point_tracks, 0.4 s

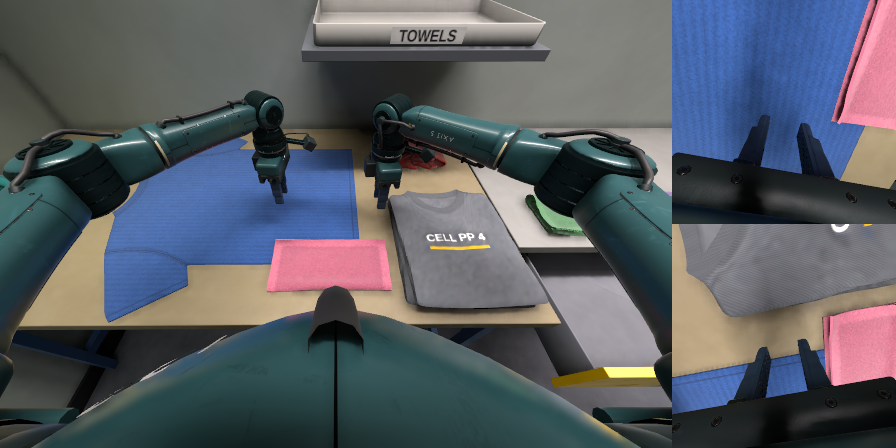R 111 -64 607, 1 69 72, 6 72 -69, 34. L -141 -78 619, 0 69 73, -6 72 -69, 34. Base. Head 0 50. Camera 1309, 0 -64 -77
0: (385.4, 155.1, 0.520)
1: (376.9, 190.9, 0.626)
2: (380.8, 204.7, 0.589)
10: (271.3, 150.7, 0.532)
11: (277.9, 199.7, 0.600)
12: (282.4, 186.4, 0.637)
base: (0.000, 0.000, 0.000)
head: (-0.001, 0.872)

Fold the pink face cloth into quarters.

0: (377.4, 180.9, 0.451)
1: (370.0, 214.4, 0.559)
2: (380.4, 230.9, 0.525)
10: (264.2, 153.2, 0.513)
11: (270.0, 202.3, 0.586)
12: (280.4, 188.8, 0.620)
